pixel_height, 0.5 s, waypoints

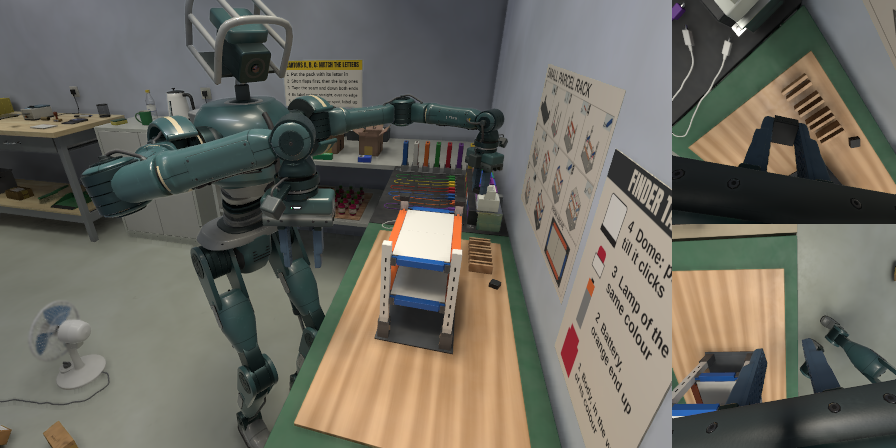R -65 340 550, 0 100 0, -100 0 9, 41. L 434 438 1098, 0 100 0, 38 0 -93, 24. Base. Camera 645, -1 45 89, 100 3 0

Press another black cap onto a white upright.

R302258305500500500501 L478188207500500500476 B499501393
